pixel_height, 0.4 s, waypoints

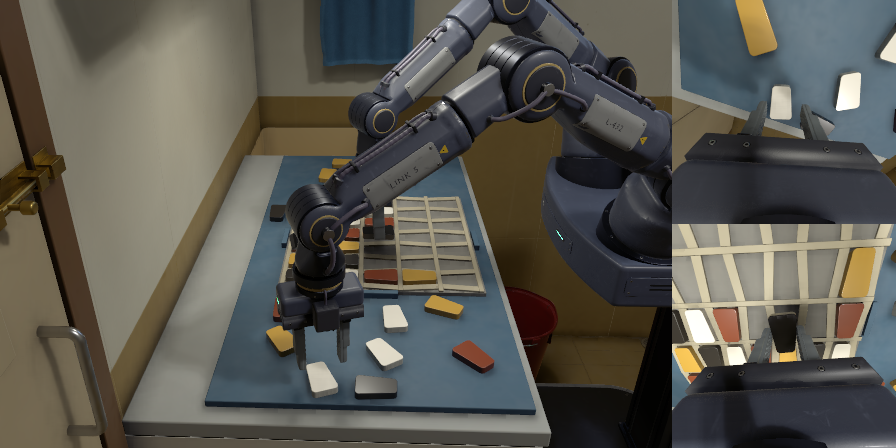R 72 580 1048, 6 100 1, 0 1 -100, 35. L -29 592 696, 0 100 1, 97 0 25, 48. Base. Camera 650, -1 48 88, 100 2 0

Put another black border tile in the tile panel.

R380231063499505499465 L319363045500495500500 B500500500
